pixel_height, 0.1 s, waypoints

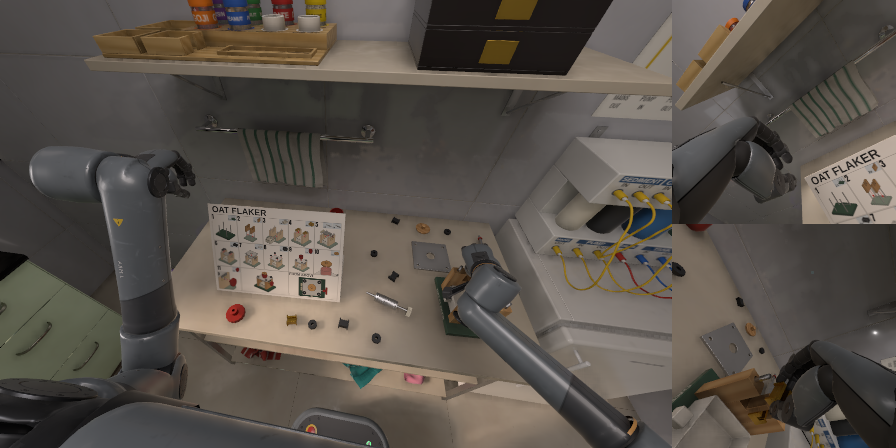R 395 573 366, 48 86 18, 4 -23 97, 22, tips 17 27 123, 25 66 125, 6 64 125, -14 43 56. L -345 333 429, -5 94 34, 9 34 -94, 14, tips 16 -31 123, 25 -62 124, 6 -62 124, -13 -40 66. Base. Camera 739, 0 73 68, 100 0 0

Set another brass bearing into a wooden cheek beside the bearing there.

R470269153498497500485t503528490i499485496m500488495r500500500 L185186406500500500501t500501500i500500500m500500500r500500500 B500500499
